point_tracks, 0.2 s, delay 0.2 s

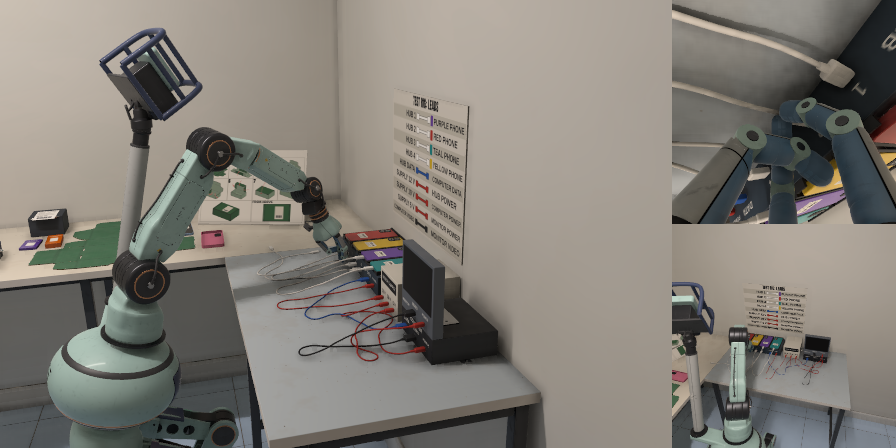R 15 107 1932, 42 83 37, 88 -47 9, 11, tips 0 28 100, 7 1 144, -6 1 145. Base. Camera 710, -2 -95 -30
0: (323.8, 225.4, 1.889)
1: (335.5, 259.5, 1.931)
2: (344.3, 254.7, 1.934)
3: (0.000, 0.028, 0.100)
4: (0.007, 0.001, 0.144)
5: (-0.006, 0.001, 0.145)
base: (0.000, 0.000, 0.000)

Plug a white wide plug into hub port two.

0: (325.3, 225.4, 1.890)
1: (335.6, 260.3, 1.932)
2: (347.5, 253.7, 1.936)
3: (0.000, 0.028, 0.102)
4: (0.015, 0.005, 0.145)
5: (-0.014, 0.005, 0.145)
